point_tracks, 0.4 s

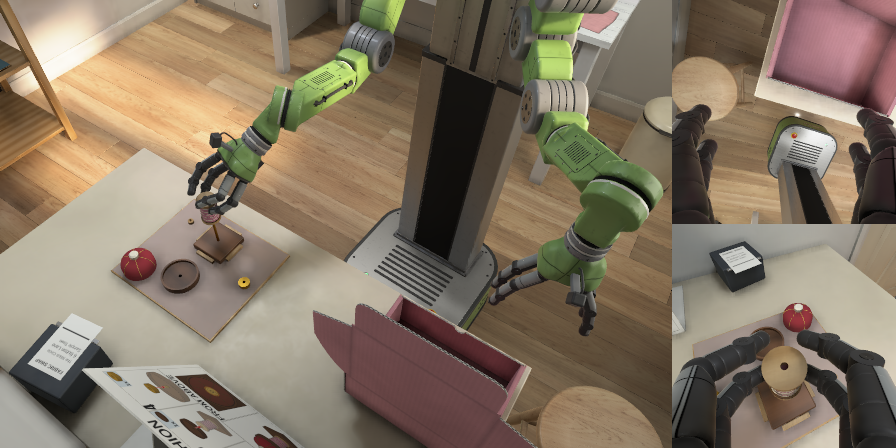R -272 -51 1079, -69 69 19, -52 -67 53, 23, tips 18 -20 146, 18 20 146, -18 22 147, -18 -22 147. L 336 134 866, -13 67 73, -94 -31 12, 126, tips 18 74 147, 18 -74 147, -18 -74 147, -18 74 147. Base. Camera 974, -1 -63 -78
0: (241.0, 156.0, 1.056)
1: (206.6, 205.0, 1.068)
2: (198.5, 191.4, 1.091)
3: (0.018, -0.020, 0.146)
4: (0.018, 0.020, 0.146)
5: (-0.018, 0.022, 0.147)
6: (-0.018, -0.022, 0.147)
10: (572.8, 258.6, 0.779)
11: (495.8, 289.7, 0.875)
12: (583.6, 319.1, 0.857)
13: (0.018, 0.074, 0.147)
14: (0.018, -0.074, 0.147)
15: (-0.018, -0.074, 0.147)
16: (-0.018, 0.074, 0.147)
base: (0.000, 0.000, 0.000)

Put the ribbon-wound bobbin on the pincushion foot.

0: (242.3, 159.7, 1.064)
1: (208.0, 208.3, 1.075)
2: (199.8, 194.6, 1.098)
4: (0.018, 0.019, 0.146)
5: (-0.018, 0.005, 0.142)
6: (-0.018, -0.004, 0.141)
10: (572.7, 258.6, 0.779)
11: (495.7, 289.8, 0.875)
12: (583.6, 319.1, 0.857)
